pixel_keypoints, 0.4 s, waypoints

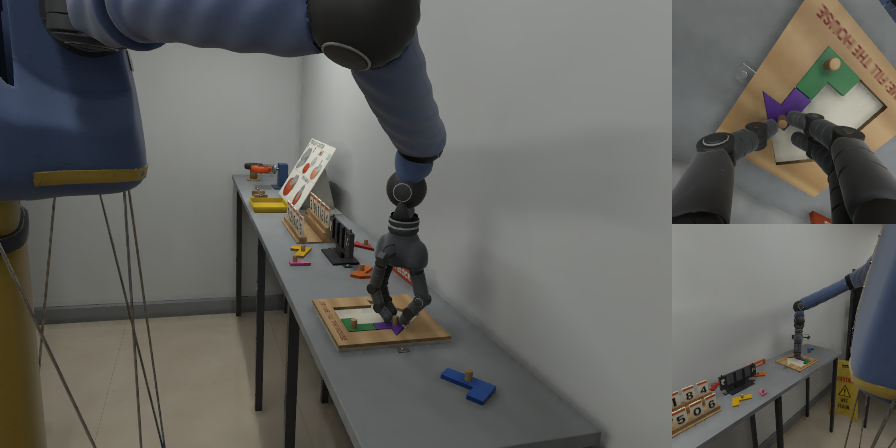R 126 183 1050, -3 95 30, -77 -21 60, 13, tips 0 -19 176, 15 13 177, -15 21 178. Base. Camera 1321, 5 -97 -25

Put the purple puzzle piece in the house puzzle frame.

R564549501567634498552625502t500501500i500507501m500500500 B500500500
